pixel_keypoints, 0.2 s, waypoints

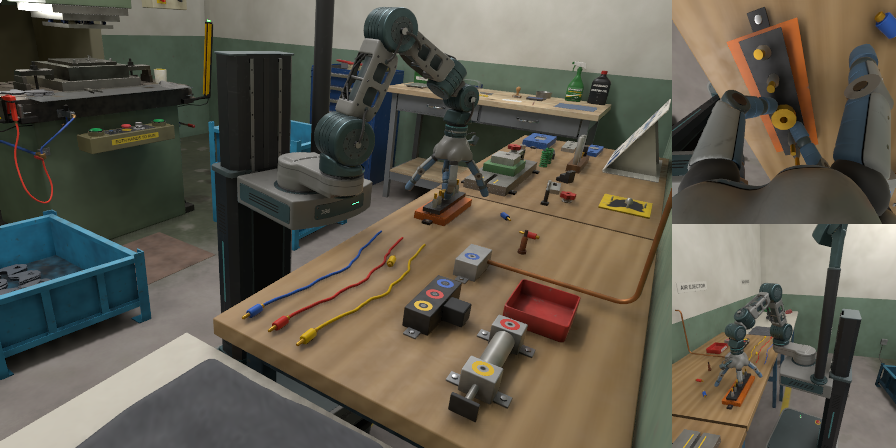R 316 -94 1365, -5 92 39, -8 38 -92, 31, tips 0 -25 157, 106 0 152, 0 25 158, -108 0 150. Base. Camera 492, 5 -92 -39

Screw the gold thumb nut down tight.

R615388500606444504611455496t500492500i506500496m500508500r495500497 B500500500
